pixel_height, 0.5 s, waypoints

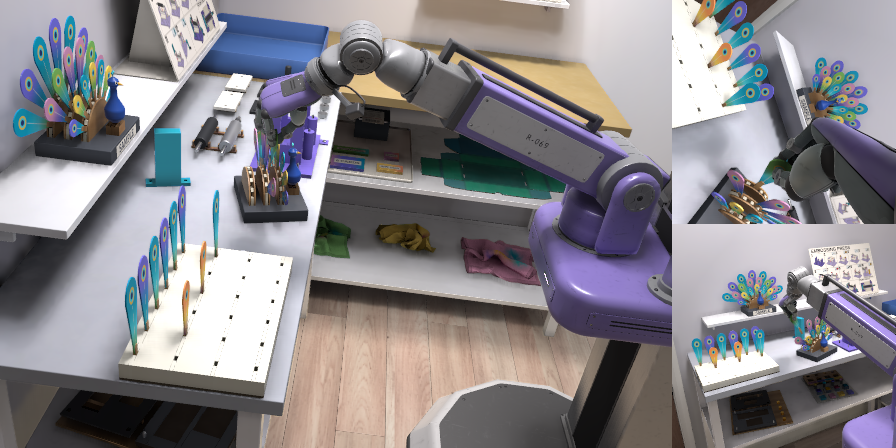R -51 523 1152, -11 90 42, -97 0 -26, 0, tips 15 41 122, 24 53 121, 6 53 123, -8 29 64, -17 31 57. Base. Camera 698, 5 51 86, 99 -11 0

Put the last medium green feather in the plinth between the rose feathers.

R273149133503499500500t502515494i498494498m500492496r500500498l501500501 B500500500
